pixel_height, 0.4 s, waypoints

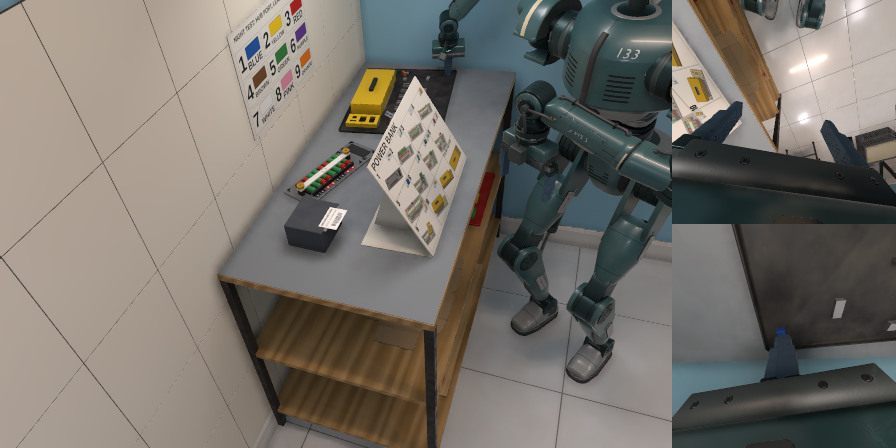R 281 1017 1863, 4 97 25, -99 1 13, 0. L 316 822 963, 0 100 0, 55 0 -83, 110. Base. Camera 1044, -9 68 73, 99 13 0

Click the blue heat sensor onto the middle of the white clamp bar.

R446070025499499501500 L523181223 B500500500
